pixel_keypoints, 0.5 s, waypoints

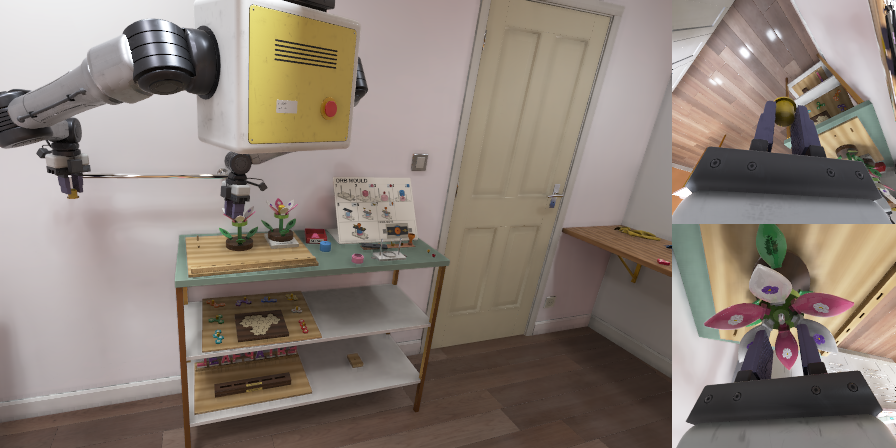R -349 -37 1321, -14 96 24, 74 26 -62, 33. L -794 -106 1164, -8 94 32, 51 -24 83, 22. Base. Camera 1280, 8 -94 -32

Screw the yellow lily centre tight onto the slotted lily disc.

R400424495392473499403479494 L231386500240445493233447508 B500500500
